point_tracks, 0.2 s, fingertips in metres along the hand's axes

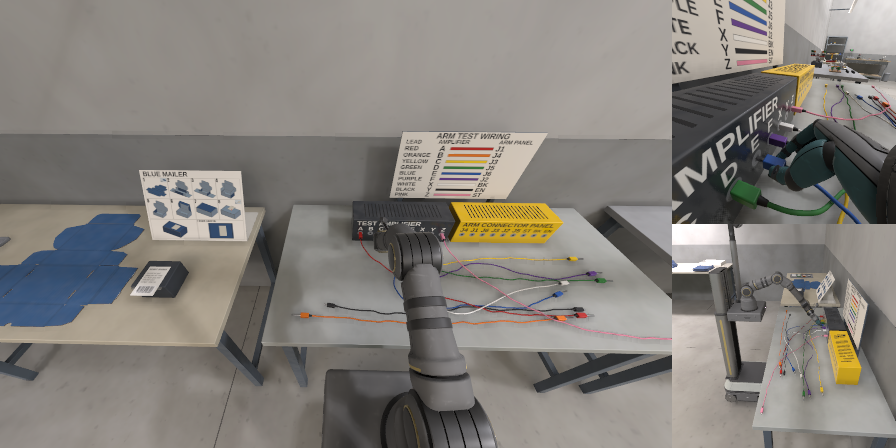R 266 59 947, 3 7 100, 100 1 -3, 1, tips 13 31 104, 14 51 105, 5 37 54. Base. Camera 760, 0 -72 -70
0: (409.6, 237.4, 0.828)
1: (398.4, 237.7, 0.948)
2: (403.6, 237.8, 0.947)
3 thumb: (0.013, 0.031, 0.104)
4 index: (0.014, 0.051, 0.105)
5 middle: (0.005, 0.037, 0.054)
base: (0.000, 0.000, 0.000)

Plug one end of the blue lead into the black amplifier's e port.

0: (408.1, 234.3, 0.838)
1: (397.5, 234.9, 0.958)
2: (402.4, 235.0, 0.957)
3 thumb: (0.016, 0.054, 0.093)
4 index: (0.018, 0.026, 0.093)
5 middle: (0.005, 0.038, 0.053)
